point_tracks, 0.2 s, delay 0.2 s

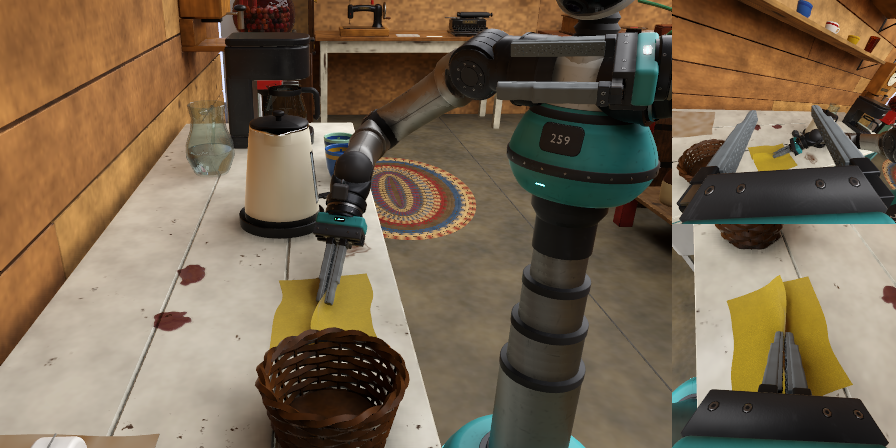R -17 117 960, -21 92 -34, -96 -12 26, 3. L 198 -171 657, -91 -10 40, 36 -68 64, 80. Camera 507, 0 -92 -40
0: (339.9, 227.1, 1.001)
1: (331.3, 296.7, 0.957)
2: (317.9, 294.5, 0.963)
10: (635.6, 67.4, 0.609)
11: (521.7, 45.5, 0.689)
12: (506.8, 92.1, 0.625)

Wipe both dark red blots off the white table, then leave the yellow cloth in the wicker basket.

0: (339.9, 227.3, 1.003)
1: (332.2, 297.0, 0.960)
2: (317.1, 294.5, 0.967)
10: (635.3, 67.5, 0.609)
11: (521.4, 45.6, 0.689)
12: (506.5, 92.2, 0.625)
